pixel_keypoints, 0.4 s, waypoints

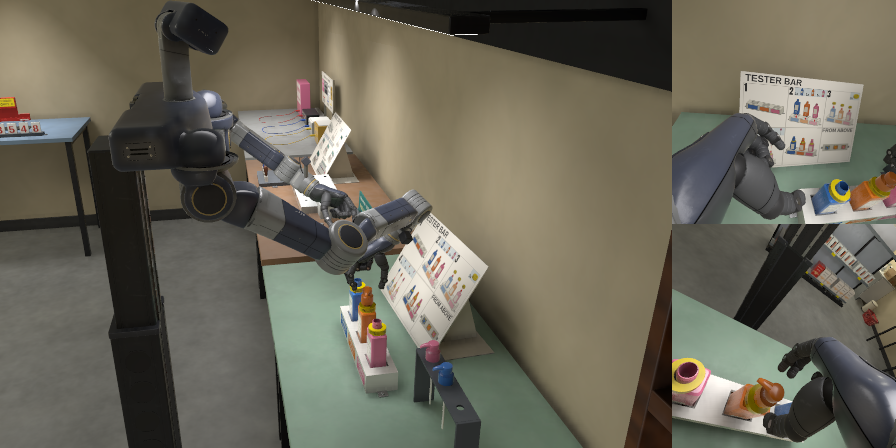R 82 156 1569, 1 93 37, -100 0 3, 53, tips 15 12 124, 23 81 125, 6 80 125, -10 40 66, -21 39 60. L 19 -6 1781, 26 88 -39, -94 14 -32, 37, tips 15 -11 124, 15 -83 125, 6 -43 74, -10 -41 66, -22 -39 59. Base. Camera 1797, -1 -93 -38

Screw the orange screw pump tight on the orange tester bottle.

R531534504541597504520597504t500512500i500488500m500489500r500500499l500501500 L495443500t500500500i500499500m500500499r500500500l500500500 B500500500
